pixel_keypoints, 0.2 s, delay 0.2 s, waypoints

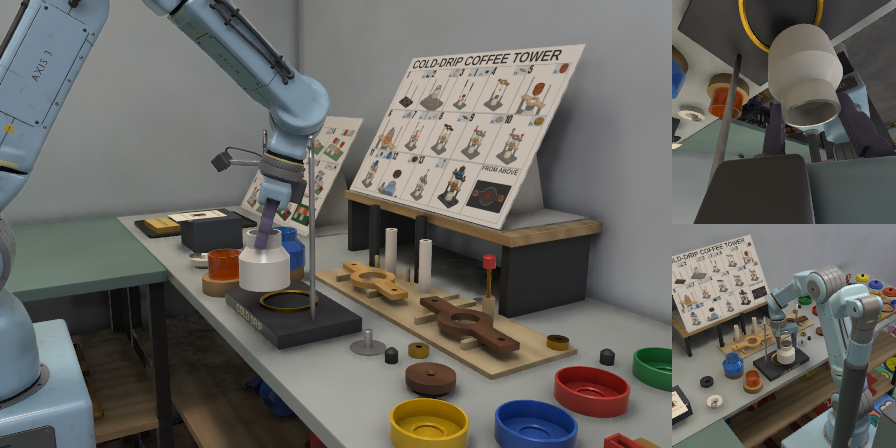R -113 12 928, -29 94 18, 8 21 -98, 50. Camera 1146, 0 -98 -21

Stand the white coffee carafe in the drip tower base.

R471413521451516515451529525
